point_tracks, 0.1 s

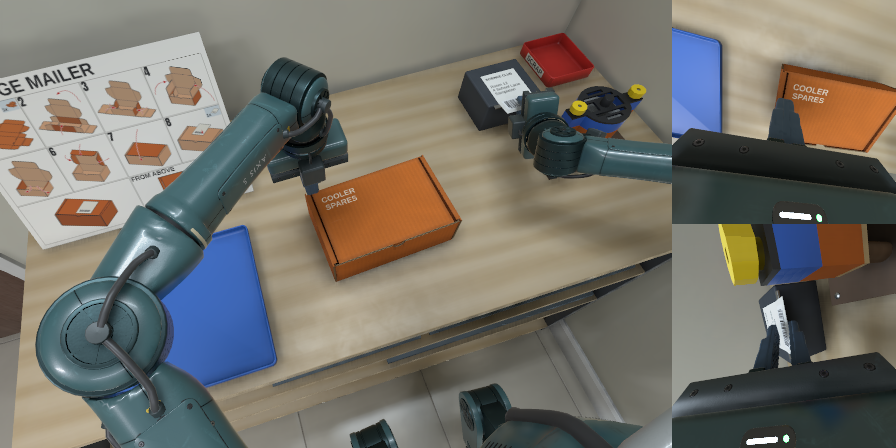R 367 -231 772, 13 -58 81, 18 81 55, 14. L -40 -62 633, 3 41 91, 95 -29 10, 0. Base. Camera 678, -5 -47 -88
0: (540.3, 128.8, 0.675)
1: (523.1, 96.5, 0.762)
2: (521.7, 113.7, 0.781)
10: (302.3, 139.2, 0.524)
11: (316.1, 182.8, 0.634)
12: (304.2, 186.3, 0.632)
base: (0.000, 0.000, 0.000)

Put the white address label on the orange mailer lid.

0: (540.3, 128.8, 0.675)
1: (522.9, 100.2, 0.766)
2: (522.0, 110.2, 0.777)
